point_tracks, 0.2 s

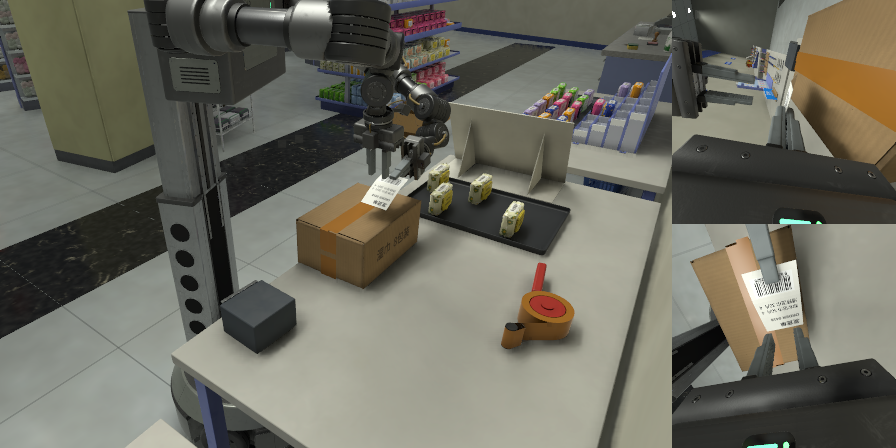R 104 -128 1139, 6 82 56, 80 30 -52, 28. L 154 -121 1220, -58 61 -54, 15 74 66, 0. Base. Camera 1494, 0 -87 -49
0: (377.5, 123.7, 1.071)
1: (369.5, 167.9, 1.151)
2: (386.1, 172.7, 1.126)
10: (416.3, 152.1, 1.285)
11: (394.2, 179.4, 1.227)
12: (393.7, 173.2, 1.214)
base: (0.000, 0.000, 0.000)

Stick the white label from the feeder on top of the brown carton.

0: (379.3, 141.1, 1.096)
1: (371.2, 183.2, 1.176)
2: (387.6, 188.1, 1.152)
10: (415.9, 163.5, 1.303)
11: (394.4, 191.1, 1.244)
12: (393.9, 185.1, 1.231)
